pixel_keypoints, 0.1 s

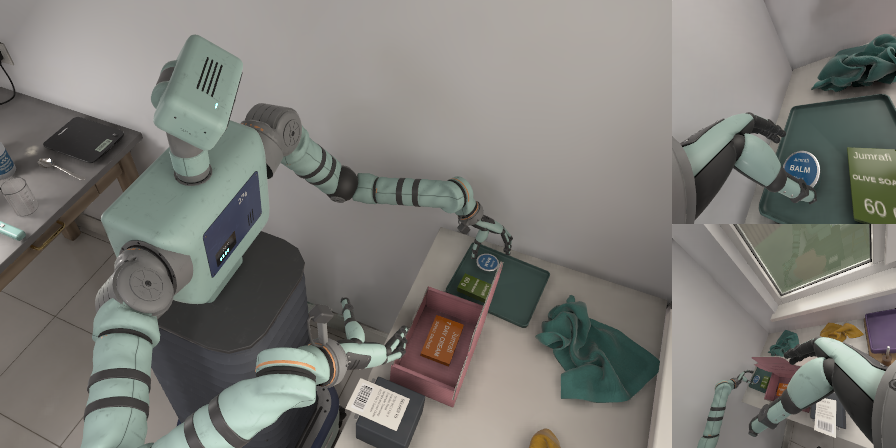R 58 143 893, 17 -50 85, 87 47 10, 81, tips 13 -10 103, 18 89 104, 3 90 105. L 396 73 1513, 8 86 50, -99 14 -8, 75, tips 13 4 105, 18 -83 105, 3 -84 106. Base. Camera 1251, -3 -66 -75

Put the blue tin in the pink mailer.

R527724500508616500565662500 L654487508635551508667543507t500497500i500501500m500501500 B500500500
